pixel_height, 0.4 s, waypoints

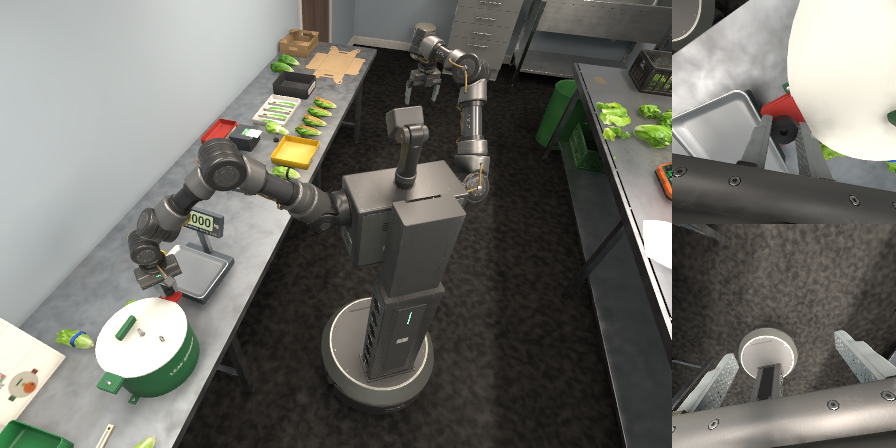R 370 784 1461, 0 100 0, 97 0 25, 110. L -485 972 630, 0 100 1, -84 1 -54, 28. Base. Camera 1146, 1 73 68, 100 -2 0

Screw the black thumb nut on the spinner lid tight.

R420098362 L168289174500609501472 B500500500
